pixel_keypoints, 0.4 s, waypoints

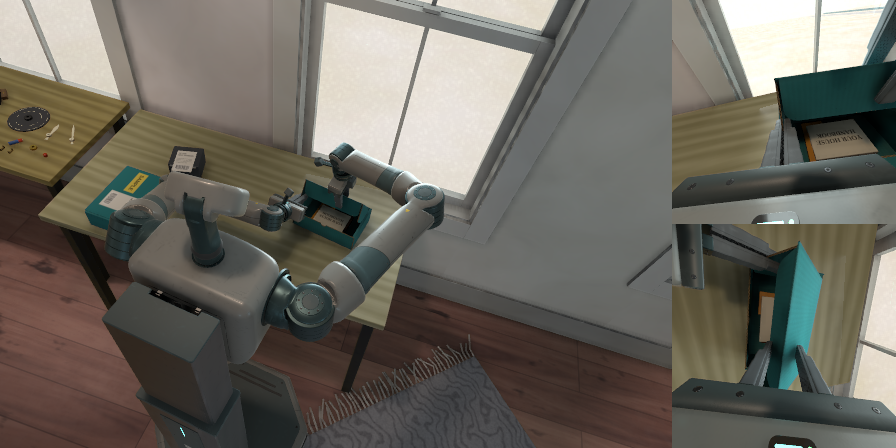R 22 -90 1663, 0 46 89, 46 -79 41, 43. L -121 -104 1728, 35 -33 88, 89 40 -21, 2. Base. Camera 2178, 11 -62 -77

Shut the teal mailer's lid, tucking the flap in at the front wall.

R506435501502471502508454499 L449478492468465491458459494 B500500500
